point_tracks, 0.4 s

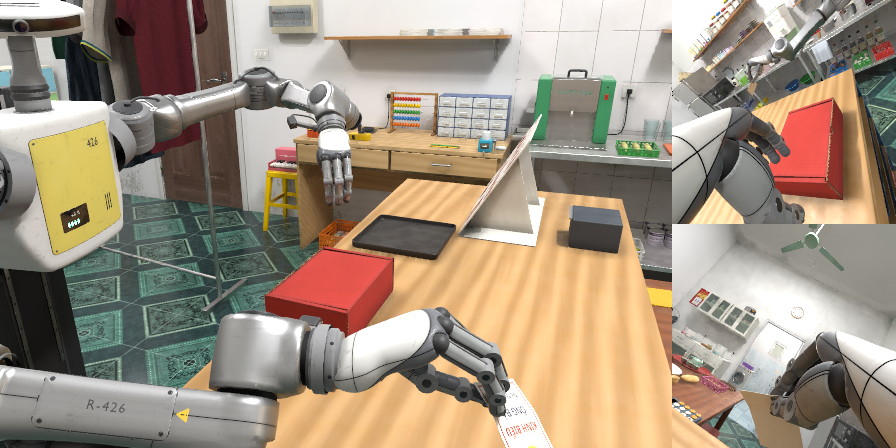R 148 163 508, 81 58 12, 57 -71 -41, 0, tips 17 44 134, 24 56 135, 7 57 135, -11 57 132. L -11 -60 1117, 4 98 19, -14 -18 97, 59, tips 13 -13 134, 25 -88 135, 6 -88 135, -11 -89 131. Base. Camera 1366, -1 -94 -35
0: (387.9, 321.2, 0.494)
1: (478.3, 394.8, 0.512)
2: (492.2, 382.9, 0.504)
3: (0.017, 0.044, 0.134)
4: (0.024, 0.056, 0.135)
5: (0.007, 0.057, 0.135)
6: (-0.011, 0.057, 0.132)
10: (327.5, 139.0, 1.094)
11: (327.7, 192.9, 1.155)
12: (332.5, 197.6, 1.079)
13: (0.013, -0.013, 0.134)
14: (0.025, -0.088, 0.135)
15: (0.006, -0.088, 0.135)
16: (-0.011, -0.089, 0.131)
base: (0.000, 0.000, 0.000)

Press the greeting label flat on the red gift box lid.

0: (356.1, 235.2, 0.660)
1: (426.1, 276.7, 0.703)
2: (435.0, 266.1, 0.694)
3: (0.013, 0.054, 0.130)
4: (0.023, 0.049, 0.133)
5: (0.006, 0.055, 0.134)
6: (-0.011, 0.055, 0.131)
10: (327.5, 138.9, 1.095)
11: (327.7, 192.9, 1.156)
12: (332.5, 197.4, 1.079)
13: (0.012, -0.014, 0.134)
